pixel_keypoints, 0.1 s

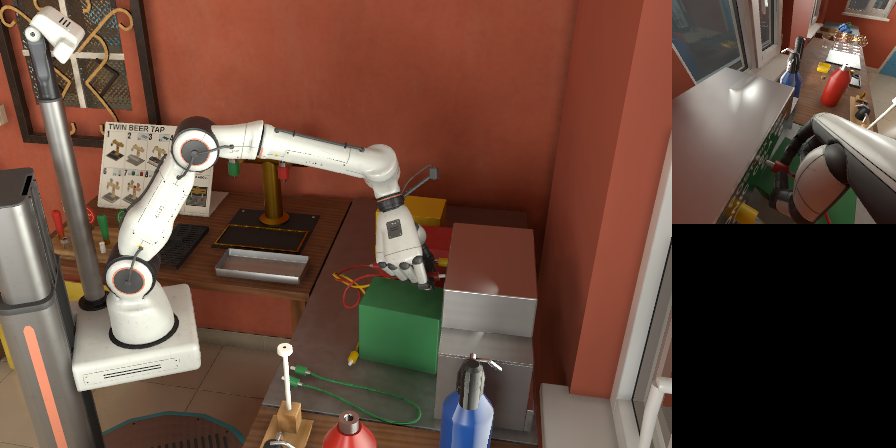R 221 131 1579, 47 70 54, -14 66 -74, 4, tips 26 48 154, 26 81 157, 9 65 87, -15 62 78, -32 61 71. Base. Camera 1072, -2 -88 -48

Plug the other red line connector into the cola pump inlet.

R573530500594578498594585502t502515493i502485492m500500500r500500500l501500500
